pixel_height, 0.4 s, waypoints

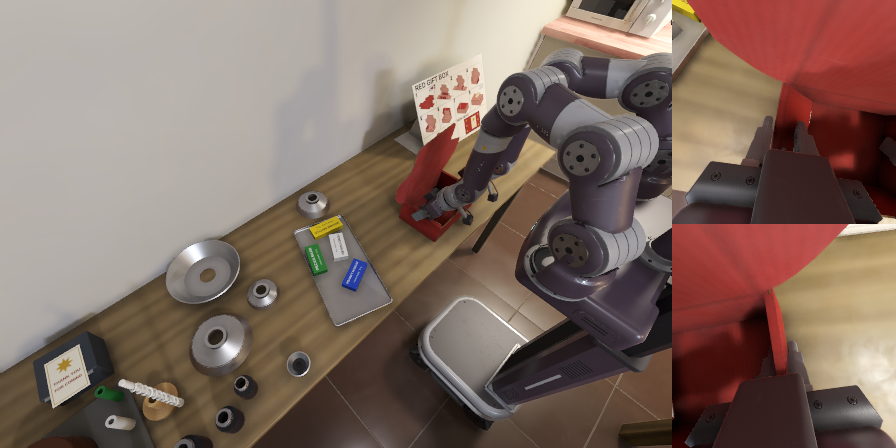R 423 819 790, -34 87 34, 71 0 70, 14. L 268 771 638, -35 87 35, 71 0 71, 33. Base. Camera 844, -1 79 61, 100 1 0

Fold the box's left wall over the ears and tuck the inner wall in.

R451189019501499501496 L416219045499500500499 B500500500
